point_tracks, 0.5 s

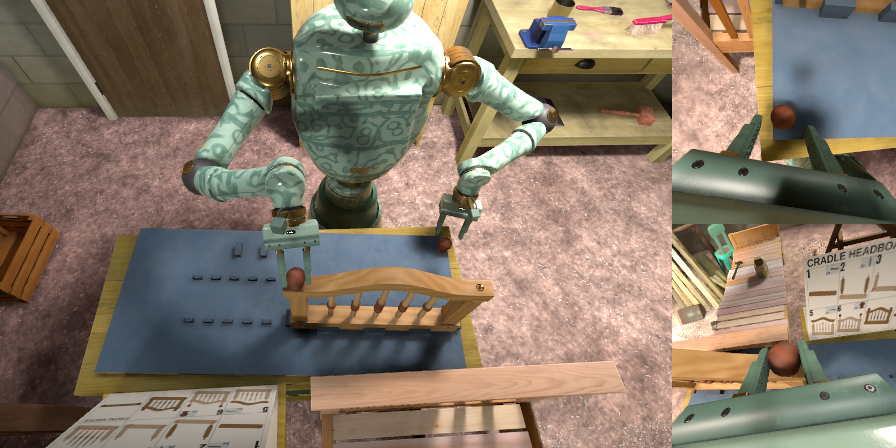R -84 116 768, 8 98 18, -99 10 -10, 38. L 349 26 1122, -13 78 61, -97 -22 8, 59. Base. Camera 1064, 4 -50 -86
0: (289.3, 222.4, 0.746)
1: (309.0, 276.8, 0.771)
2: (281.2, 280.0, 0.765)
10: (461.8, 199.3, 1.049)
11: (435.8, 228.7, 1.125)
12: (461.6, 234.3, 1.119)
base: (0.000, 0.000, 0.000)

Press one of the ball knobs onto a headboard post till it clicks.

0: (289.2, 222.7, 0.741)
1: (306.8, 277.3, 0.768)
2: (283.6, 280.0, 0.763)
10: (461.7, 199.9, 1.050)
11: (435.7, 229.2, 1.126)
12: (461.5, 234.9, 1.120)
